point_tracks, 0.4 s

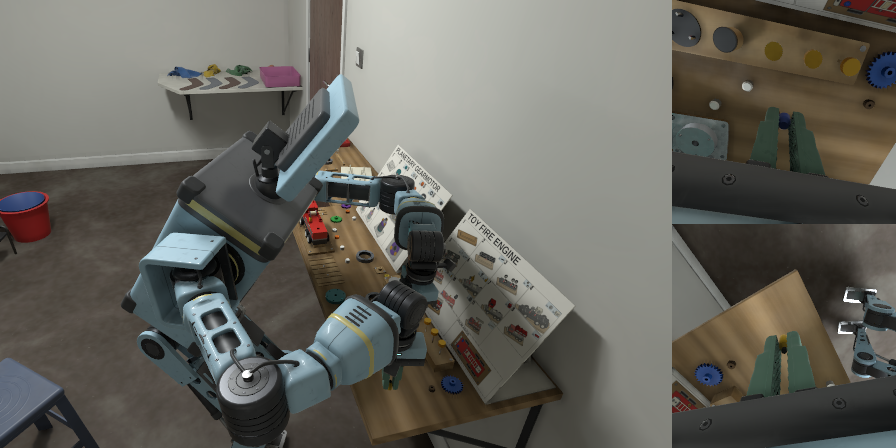R 112 325 932, -3 86 51, -100 -3 -2, 9. L 192 228 1115, -3 86 51, 23 50 -83, 12. Base. Camera 871, 4 -86 -51
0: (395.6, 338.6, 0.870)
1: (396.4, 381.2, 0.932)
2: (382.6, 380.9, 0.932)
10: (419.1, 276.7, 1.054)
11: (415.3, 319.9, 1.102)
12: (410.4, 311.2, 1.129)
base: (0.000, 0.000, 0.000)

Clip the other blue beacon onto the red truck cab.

0: (395.6, 338.9, 0.871)
1: (394.4, 381.4, 0.932)
2: (384.8, 381.1, 0.932)
10: (419.1, 276.9, 1.054)
11: (414.4, 318.5, 1.107)
12: (411.4, 313.0, 1.124)
base: (-0.001, 0.002, 0.013)
